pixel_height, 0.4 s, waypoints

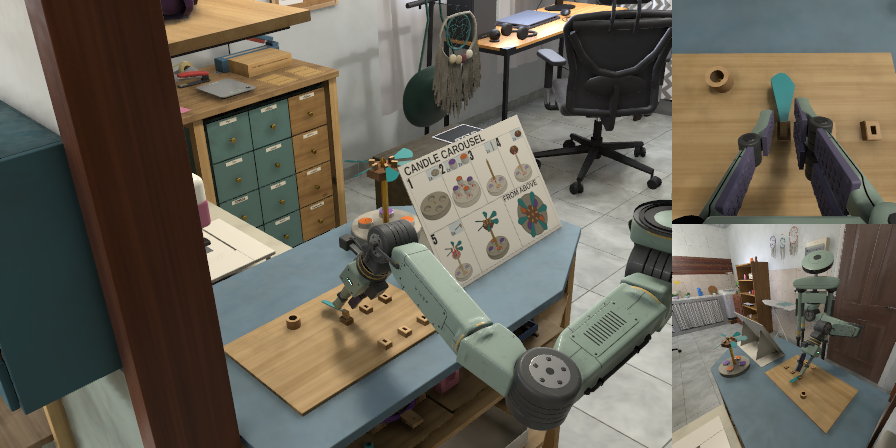R -41 817 1228, -39 79 47, 77 0 64, 20. Base. Camera 883, -3 46 89, 100 7 0

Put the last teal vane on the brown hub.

R345305051500500500500 B500500500
